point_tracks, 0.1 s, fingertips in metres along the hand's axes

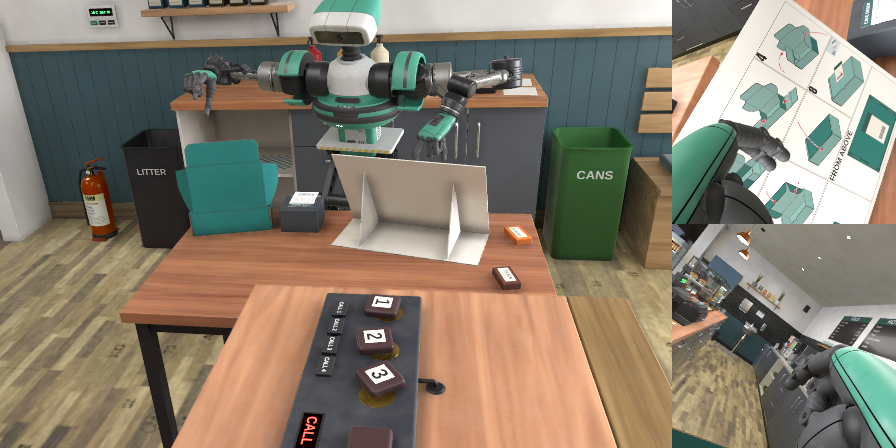R -392 -350 1781, -8 95 -31, -16 -32 -93, 55, tips 15 -1 124, 15 94 125, 6 43 74, -10 40 66, -21 39 60. L 270 -180 1740, 10 89 45, 85 -31 42, 80, tips 15 1 125, 24 -94 126, 6 -95 125, -10 -40 66, -21 -39 59. Base. Camera 814, -5 -90 -43
0: (206.1, 67.0, 1.819)
1: (204.9, 109.0, 1.816)
2: (195.6, 96.2, 1.747)
3 thumb: (0.015, -0.001, 0.124)
4 index: (0.015, 0.094, 0.125)
5 middle: (0.006, 0.043, 0.074)
6 ring: (-0.010, 0.040, 0.066)
7 little: (-0.021, 0.039, 0.060)
10: (428.6, 119.2, 1.686)
11: (443.4, 155.3, 1.761)
12: (415.8, 164.6, 1.718)
13 thumb: (0.015, 0.001, 0.125)
14 index: (0.024, -0.094, 0.126)
15 middle: (0.006, -0.095, 0.125)
16 ring: (-0.010, -0.040, 0.066)
17 little: (-0.021, -0.039, 0.059)
base: (0.000, 0.000, 0.000)

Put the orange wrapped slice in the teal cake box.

0: (206.0, 67.0, 1.819)
1: (204.7, 109.1, 1.816)
2: (195.5, 96.3, 1.747)
6 ring: (-0.011, 0.040, 0.066)
7 little: (-0.021, 0.040, 0.059)
10: (433.2, 118.9, 1.681)
11: (448.3, 155.2, 1.754)
12: (420.1, 164.3, 1.714)
